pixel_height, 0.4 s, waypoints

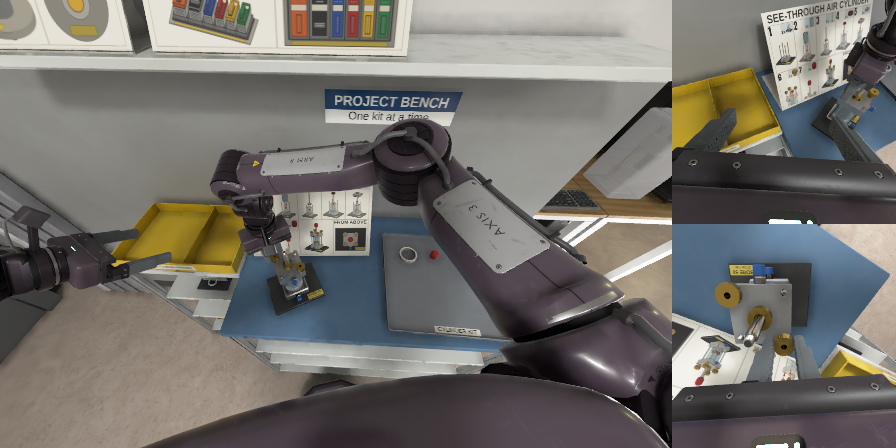R -169 527 334, 0 100 0, -87 1 -49, 23. L -402 395 275, 42 57 70, 86 0 -51, 110. Base. Camera 704, 0 76 65, 100 0 0

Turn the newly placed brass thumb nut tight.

R273255176500519500510 L146245309 B500500500
